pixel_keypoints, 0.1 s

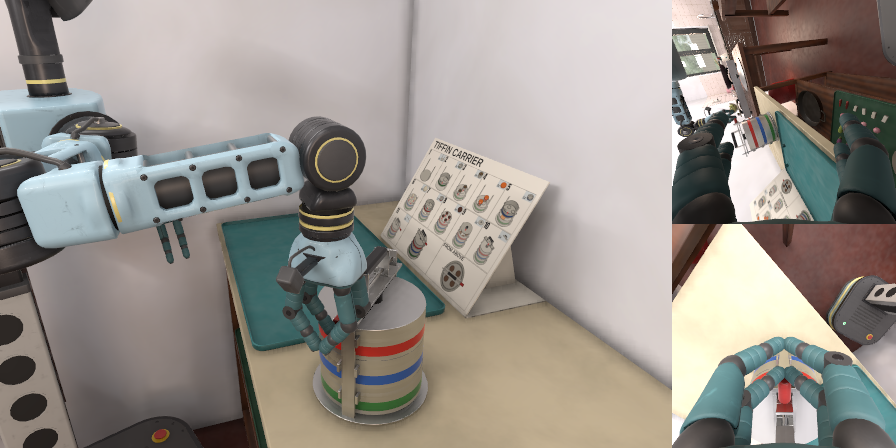R -10 132 558, 0 93 38, -90 -16 40, 0, tips 19 -6 130, 19 7 131, -19 7 130, -19 -6 131. L -368 30 1033, 39 70 -60, 0 65 76, 112, tips 19 66 131, 19 -66 131, -19 -66 131, -19 66 131. Base. Camera 523, -1 -93 -38

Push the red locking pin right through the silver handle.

R492523508500661508486654508t500503499i500495498m500495498r500505498 L326465500342545500326490500m500500500 B500500500
